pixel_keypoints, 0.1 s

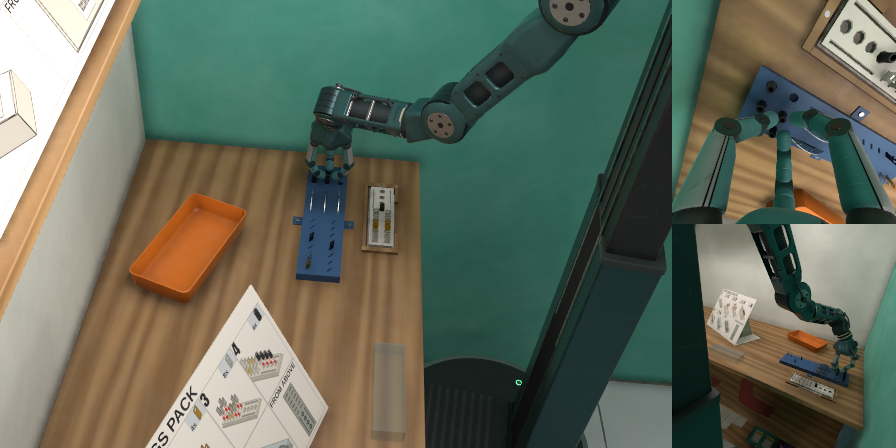R -15 -120 1886, -5 71 70, -5 70 -72, 17, tips 0 -17 152, 15 9 152, -15 8 153. Base. Camera 1292, 6 -71 -70

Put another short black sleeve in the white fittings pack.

R494358502492411503491430501t500500500i500500500m500501500 B500500500
